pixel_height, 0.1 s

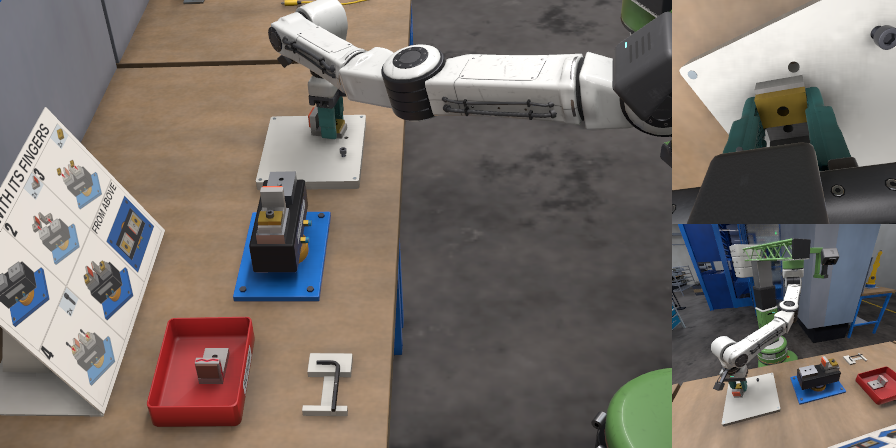R -89 1084 1661, 0 100 0, -30 0 -95, 36. Base. Camera 1117, -5 62 78, 100 8 0

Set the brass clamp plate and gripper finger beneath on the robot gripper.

R332123038500500500464 B500500500
